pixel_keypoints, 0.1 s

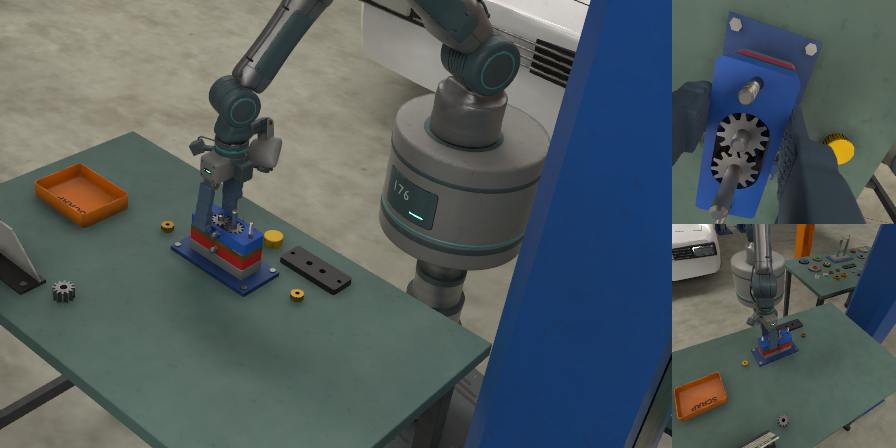R -212 -17 1915, -12 82 56, 63 -37 68, 56. Base. Camera 1170, 12 -82 -56

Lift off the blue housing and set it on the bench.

R394407500379495502402476498
